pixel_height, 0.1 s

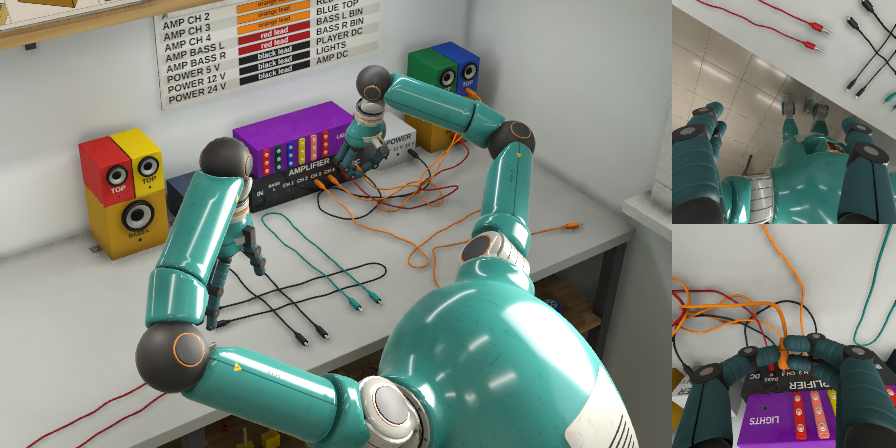R 68 1126 1863, -9 98 16, -87 0 -50, 4, tips 0 -12 130, 12 8 130, -12 10 131. L -145 974 1249, 0 100 0, 49 0 87, 126, tips 0 75 145, 12 -74 147, -12 -74 147. Base. Camera 1231, 1 56 83, 100 -2 0

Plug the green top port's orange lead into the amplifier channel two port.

R359172105500500500496t500512492i500492495m500489494 L233291258 B509520530
